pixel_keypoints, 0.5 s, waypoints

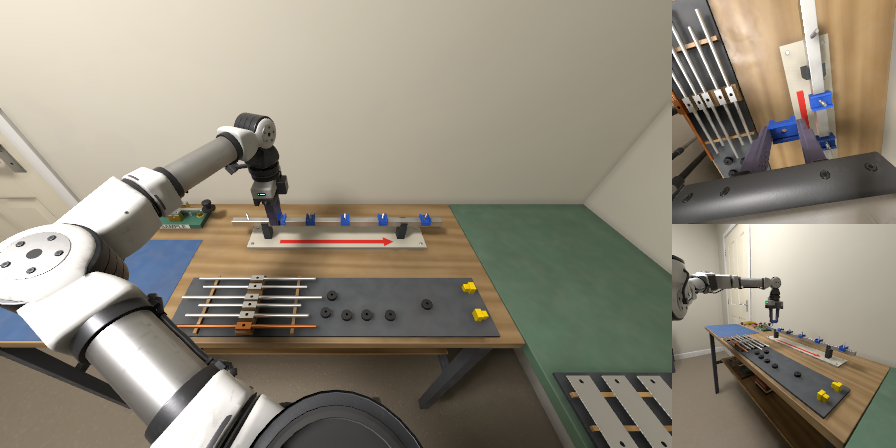R -161 -23 646, 1 75 67, 1 -67 75, 35. Base. Head 0 42. Camera 1368, 0 -74 -67

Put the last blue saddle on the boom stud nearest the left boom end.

R400412598410475595414460579
